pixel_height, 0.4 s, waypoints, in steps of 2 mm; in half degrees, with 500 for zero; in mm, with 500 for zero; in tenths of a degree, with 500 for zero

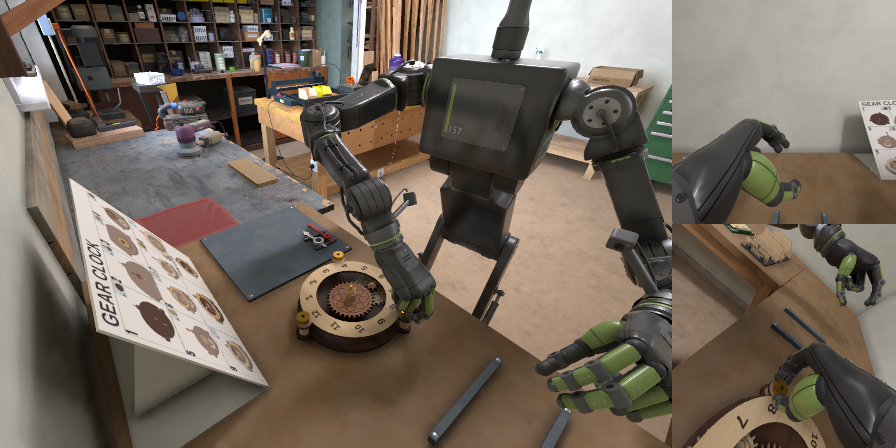R 143 453 409, 0 100 1, 68 0 -73, 17, tips 14 30 124, 24 60 125, 6 62 125, -10 41 57, -21 40 52. L 255 333 201, -81 58 -7, 35 58 74, 50, tips 15 -15 124, 23 -79 126, 6 -79 125, -10 -41 66, -21 -39 59. Base. Camera 1362, 1 54 84, 100 -2 0

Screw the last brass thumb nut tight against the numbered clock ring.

R407307454501564501485t504515495i498491497m499491496r500501499l500501499 L556377514500500500500t500500500i500500499m500500500r500500500l500500500 B500500500
